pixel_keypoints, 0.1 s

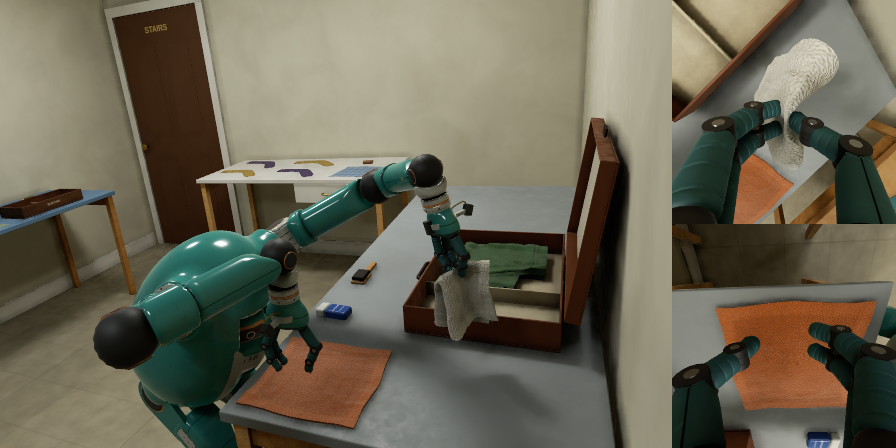R -85 285 1007, 10 95 31, -92 -3 40, 46, tips 0 -32 145, 12 31 146, -12 31 147. L 271 102 1095, 34 92 19, 31 8 -95, 3, tips 0 12 144, 12 -8 146, -12 -8 146. Base. Camera 1506, -10 -94 -31

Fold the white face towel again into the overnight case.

R450628500t500500500i500500500m500500500 L611488518630561519625560512t500471482i500524487m500523487 B500500500
